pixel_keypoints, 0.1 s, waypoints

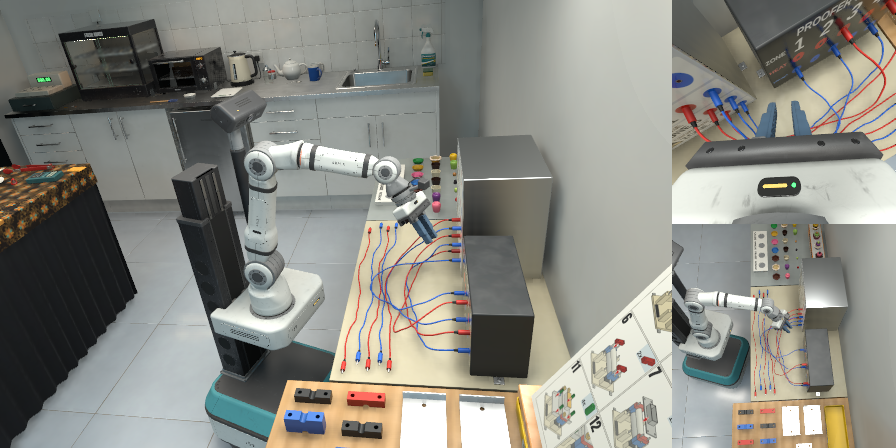R 265 36 1366, 55 83 9, -59 46 -67, 21. Base. Camera 909, -11 -87 -49

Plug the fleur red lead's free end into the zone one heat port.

R565489476589543467579552471
